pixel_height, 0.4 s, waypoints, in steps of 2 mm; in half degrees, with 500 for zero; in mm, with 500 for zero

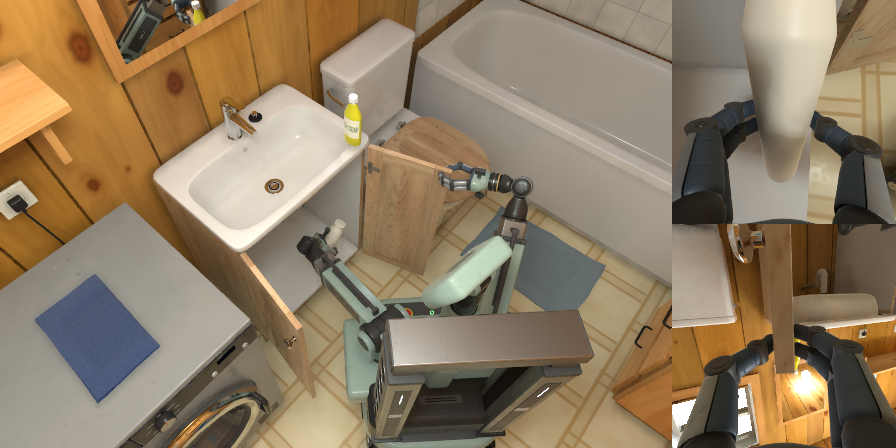R 331 1217 1014, -89 21 40, -41 0 -91, 12, tips 0 -15 145, 12 15 146, -12 15 146. L -66 1746 1071, 31 81 51, 77 10 -63, 48, tips 0 33 145, 12 -32 146, -12 -33 147. Camera 2004, -2 83 56, 100 2 0

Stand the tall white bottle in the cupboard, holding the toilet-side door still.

R443173394500500500488t500518491i500484494m500485494 L315225141545471466485t500478493i500519495m500519495
